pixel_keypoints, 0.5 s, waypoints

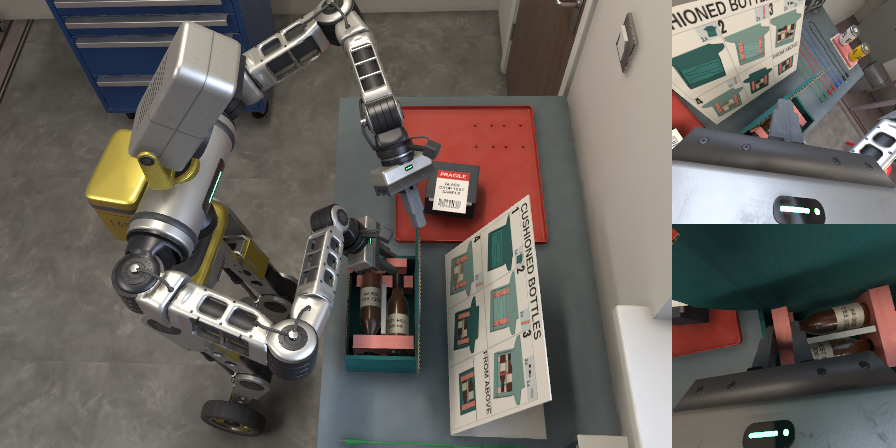R 119 85 1475, 63 42 65, -5 86 -51, 20. L 155 -7 1284, 33 91 26, -80 41 -44, 0. Base. Camera 1438, -7 -52 -85

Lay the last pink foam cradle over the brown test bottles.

R520523500554547499553567501 L568422492583512498595504495 B500500500
